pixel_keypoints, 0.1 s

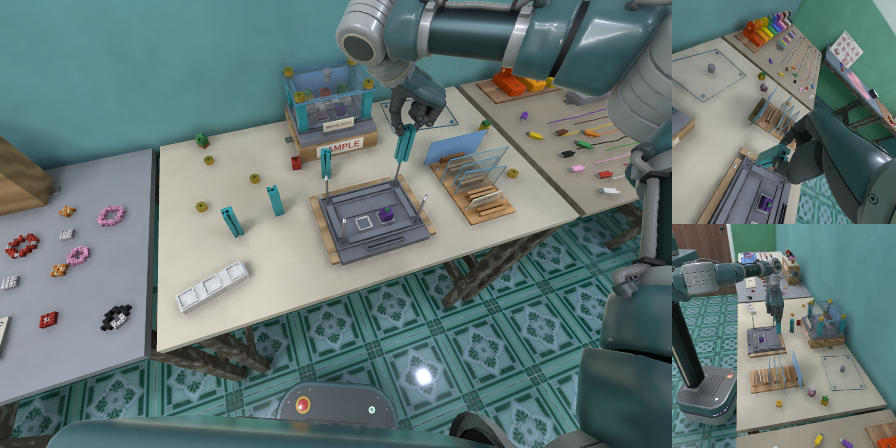R 141 -186 549, 1 56 83, 95 -25 16, 8, tips 15 31 124, 16 62 125, 6 45 63, -10 42 56, -22 42 51. Base. Head 3 57. Camera 545, 0 -55 -84

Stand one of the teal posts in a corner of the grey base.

R584276529564367524573364522t502516495i503483494m500500500r500500500l500500500
